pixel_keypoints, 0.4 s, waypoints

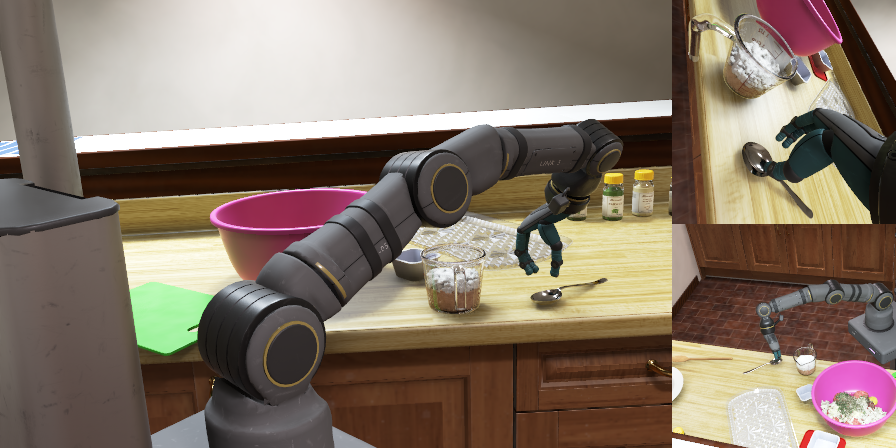R 327 70 1080, 19 96 19, -57 -5 82, 31, tips 13 18 104, 20 61 105, 5 61 105. Camera 414, -6 -97 -25

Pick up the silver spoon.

R694495510720605509692598513t500500500i500499500m500500500
